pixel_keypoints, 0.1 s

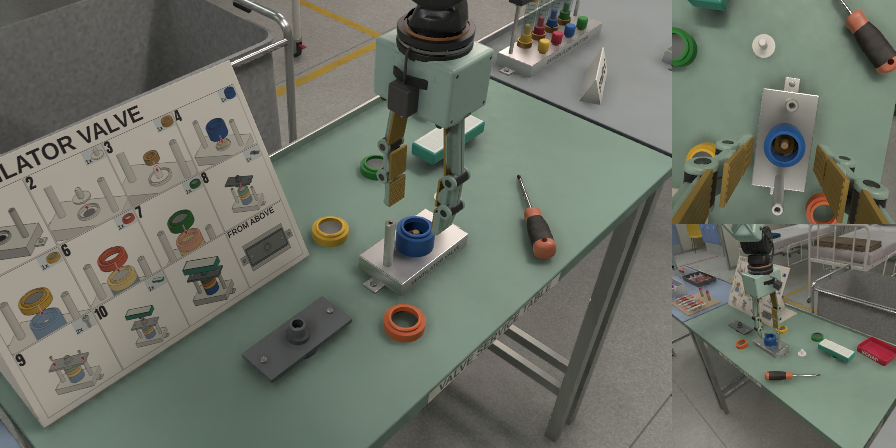R 114 -31 998, 0 75 66, 71 47 -53, 74. Camera 736, 0 -75 -66

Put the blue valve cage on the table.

R587357500556443500607489500
